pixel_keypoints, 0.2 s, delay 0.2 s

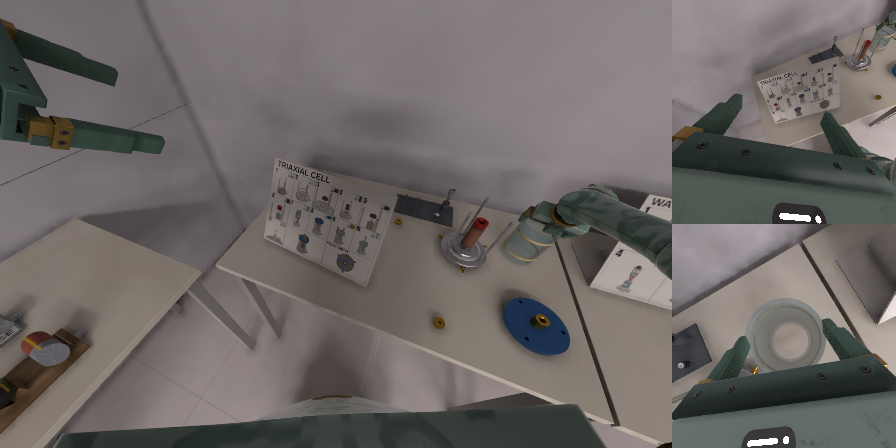R 641 7 694, 36 23 90, 78 44 -43, 102. L -246 -137 262, 42 -14 90, 62 77 -17, 110. Base. Camera 1511, 0 -68 -73

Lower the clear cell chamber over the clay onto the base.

R742455412695465426741490424 L106239500 B500500500
